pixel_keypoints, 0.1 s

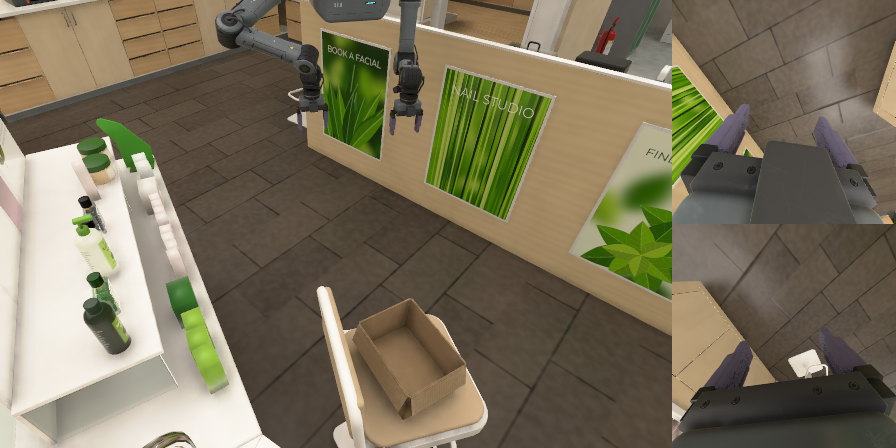R -94 -405 1608, 0 74 67, 98 -15 16, 94. L 273 -376 1566, 0 74 67, -98 15 -16, 94. Base. Camera 933, 0 -74 -67

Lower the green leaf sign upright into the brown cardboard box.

R475310500 L571316500553361500580356500 B479466519
